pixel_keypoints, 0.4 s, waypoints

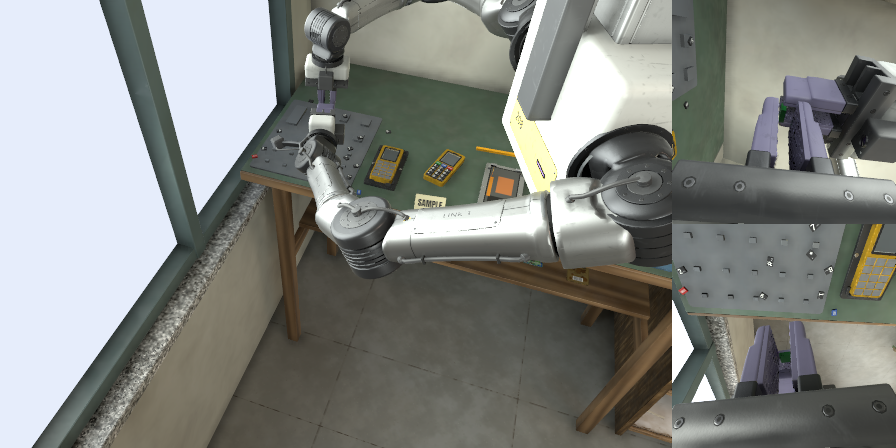R -20 -288 1247, -1 67 74, 100 7 -4, 14. L -23 -255 1230, 8 -74 67, 0 -67 -74, 14. Base. Camera 1787, 1 -67 -74

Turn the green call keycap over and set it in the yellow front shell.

R491244500484313500496314500 L484381504489322504489340504 B500500500
